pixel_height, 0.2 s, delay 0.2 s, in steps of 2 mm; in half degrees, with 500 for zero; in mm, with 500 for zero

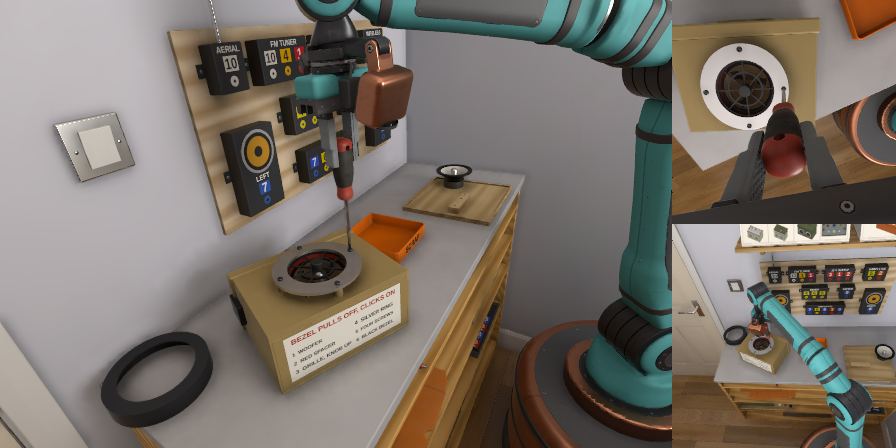R -7 162 540, 0 100 0, 75 0 66, 30. Camera 1301, -5 46 89, 99 10 0

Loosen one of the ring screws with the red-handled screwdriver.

R341157568500429500491
